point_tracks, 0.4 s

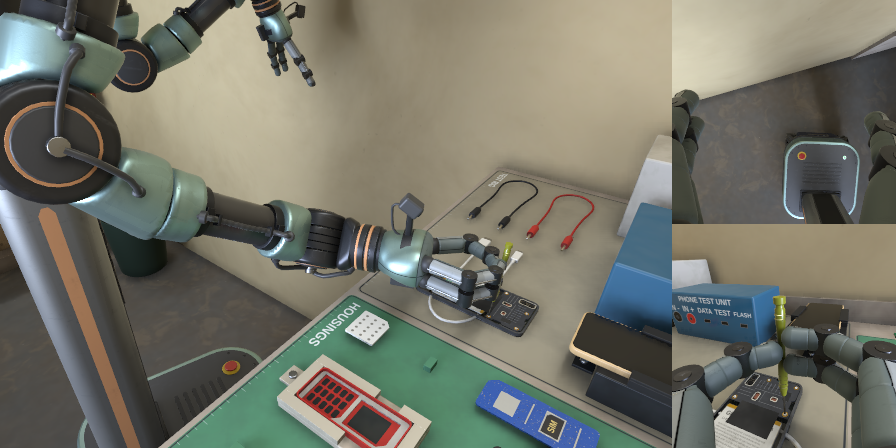R 199 56 529, 96 16 -25, -29 47 -83, 0, tips 0 -10 130, 12 6 131, -12 7 131. L -99 -358 1065, 31 69 65, 54 43 -72, 126, tips 0 75 145, 12 -74 147, -12 -74 147. Base. Camera 398, 0 -86 -51
0: (402.1, 253.0, 0.559)
1: (502.7, 266.0, 0.538)
2: (503.0, 275.5, 0.521)
3: (0.000, -0.010, 0.130)
4: (0.012, 0.006, 0.131)
5: (-0.012, 0.007, 0.131)
10: (273.7, 23.1, 0.987)
11: (308.9, 79.0, 1.012)
12: (279.7, 67.1, 1.117)
13: (0.000, 0.075, 0.145)
14: (0.012, -0.074, 0.147)
15: (-0.012, -0.074, 0.147)
base: (0.000, 0.000, 0.000)

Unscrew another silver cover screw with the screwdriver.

0: (402.2, 274.3, 0.523)
1: (498.7, 266.4, 0.540)
2: (505.3, 276.3, 0.523)
3: (0.000, 0.006, 0.121)
4: (0.012, -0.012, 0.116)
5: (-0.012, -0.012, 0.114)
10: (273.7, 23.0, 0.986)
11: (309.0, 78.9, 1.012)
12: (279.7, 67.0, 1.117)
